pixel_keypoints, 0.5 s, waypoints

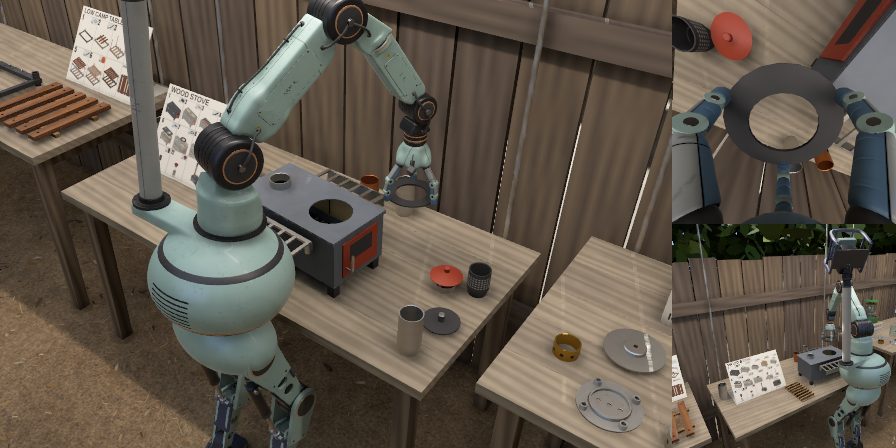R 202 -89 1852, 0 82 58, -77 -37 52, 126, tips 0 -72 148, 60 34 149, -63 35 148. Base. Camera 1902, 0 -81 -58

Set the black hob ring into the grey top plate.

R576390499593462502554436497t500521502i471487501m531482502 B474537500
